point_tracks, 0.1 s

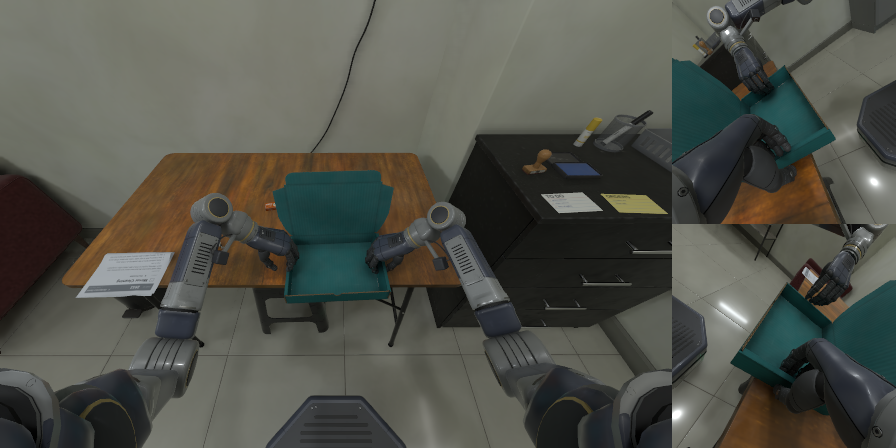R 134 132 711, -5 66 75, -100 -3 -4, 12, tips 16 36 123, 20 63 124, 5 65 125, -13 64 121, -27 64 109. L -151 117 673, 2 70 72, -100 8 -5, 22, tips 15 -28 124, 21 -65 126, 4 -65 125, -12 -66 121, -27 -68 109. Base. Head 0 48. Camera 639, 0 -67 -74
0: (390.2, 243.5, 0.621)
1: (386.6, 268.4, 0.712)
2: (375.6, 268.1, 0.710)
3: (0.016, 0.036, 0.123)
4: (0.020, 0.063, 0.124)
5: (0.005, 0.065, 0.125)
6: (-0.013, 0.064, 0.121)
7: (-0.027, 0.064, 0.109)
10: (271.3, 237.0, 0.587)
11: (272.7, 266.2, 0.672)
12: (288.0, 264.9, 0.674)
13: (0.015, -0.028, 0.124)
14: (0.021, -0.065, 0.126)
15: (0.004, -0.065, 0.125)
16: (-0.012, -0.066, 0.121)
17: (-0.027, -0.068, 0.109)
base: (0.000, 0.000, 0.000)
head: (0.001, 0.838)

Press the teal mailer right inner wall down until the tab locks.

0: (393.2, 244.2, 0.625)
1: (384.4, 268.9, 0.715)
2: (377.5, 268.4, 0.713)
3: (0.019, 0.060, 0.113)
4: (0.020, 0.053, 0.122)
5: (0.005, 0.058, 0.122)
6: (-0.012, 0.060, 0.120)
10: (272.8, 239.0, 0.596)
11: (271.9, 268.1, 0.679)
12: (289.9, 266.7, 0.682)
13: (0.015, -0.029, 0.124)
14: (0.021, -0.065, 0.125)
15: (0.003, -0.080, 0.129)
17: (-0.027, -0.067, 0.109)
head: (-0.002, 0.839)
